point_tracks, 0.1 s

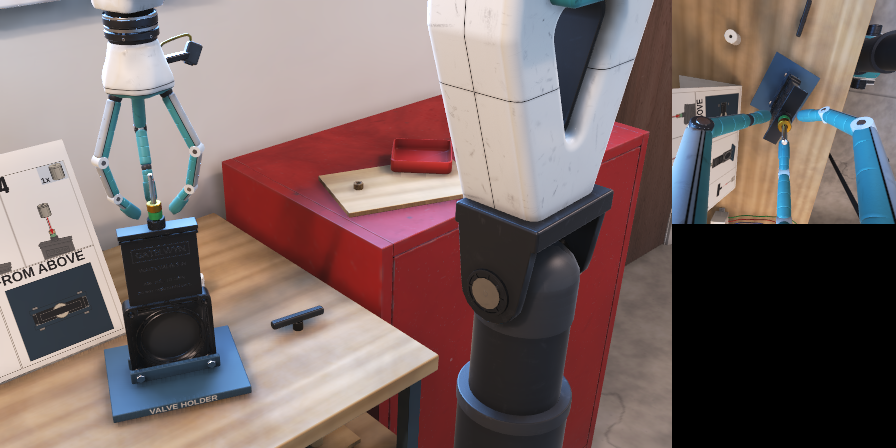R -224 -26 974, 1 89 46, 32 43 -84, 40, tips 0 -26 200, 23 13 199, -23 13 199. Camera 691, -1 -89 -46
0: (140.7, 108.5, 0.919)
1: (149.5, 192.0, 0.999)
2: (155.4, 211.9, 0.949)
3: (0.000, -0.026, 0.200)
4: (0.023, 0.013, 0.199)
5: (-0.023, 0.013, 0.199)

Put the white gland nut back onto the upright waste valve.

0: (139.7, 95.1, 0.911)
1: (148.6, 180.3, 0.991)
2: (154.6, 199.9, 0.941)
5: (-0.023, 0.013, 0.200)
